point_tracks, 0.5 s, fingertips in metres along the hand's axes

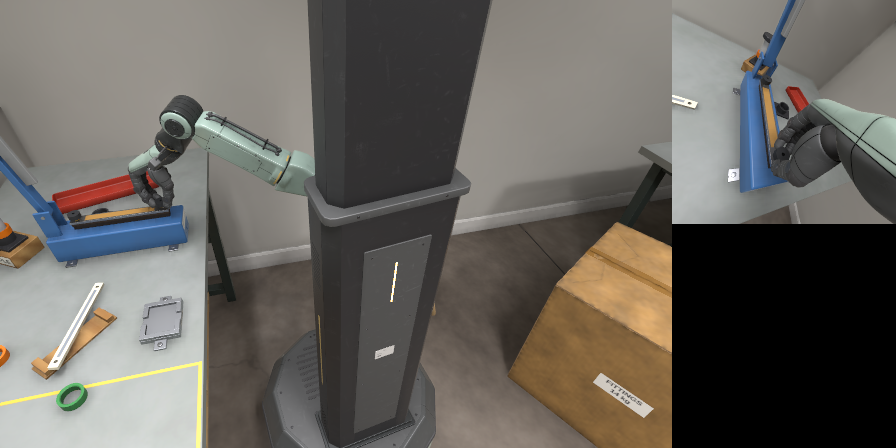R -434 -59 985, 1 76 65, -93 -22 28, 18, tips 20 37 148, 31 73 150, 8 74 150, -13 49 71. Base. Camera 1508, 0 -76 -65
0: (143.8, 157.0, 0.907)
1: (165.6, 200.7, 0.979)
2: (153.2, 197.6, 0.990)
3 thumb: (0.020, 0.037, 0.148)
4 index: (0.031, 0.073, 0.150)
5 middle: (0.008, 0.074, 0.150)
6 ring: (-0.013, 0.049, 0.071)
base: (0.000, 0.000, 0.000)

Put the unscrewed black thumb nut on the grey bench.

0: (143.9, 155.8, 0.905)
1: (163.9, 197.3, 0.985)
2: (154.1, 199.0, 0.980)
3 thumb: (0.021, 0.056, 0.142)
4 index: (0.029, 0.061, 0.146)
5 middle: (0.008, 0.064, 0.146)
6 ring: (-0.013, 0.050, 0.068)
